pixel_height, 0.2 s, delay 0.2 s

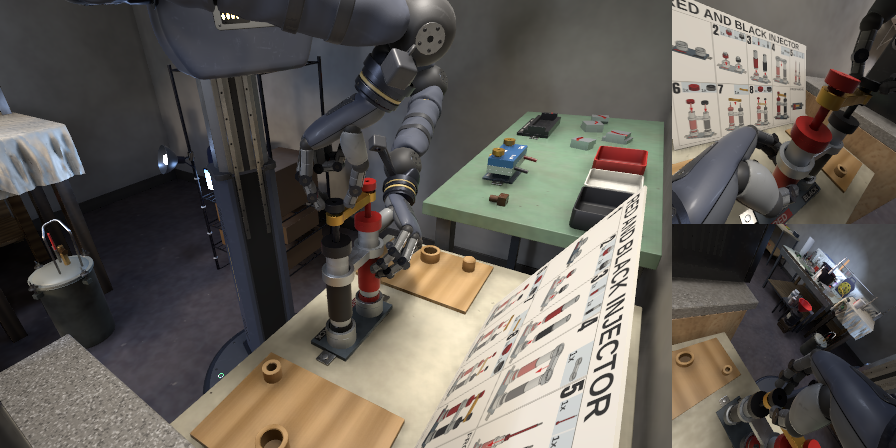R -14 216 475, 0 100 0, -98 0 18, 22, tips 15 28 125, 24 66 126, 6 64 125, -10 40 66, -21 39 59. L 36 369 546, -68 57 -47, -57 0 82, 30, tips 15 -26 124, 24 -70 125, 5 -71 125, -10 -43 56, -22 -42 51. Base. Camera 475, -3 47 88, 100 6 0

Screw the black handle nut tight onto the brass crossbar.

R335201253500523500482t503529489i498484495m500487494r500500497l501500497 L369262102501500500485t501465486i498519494m500517494r500501500l500500500 B500500500
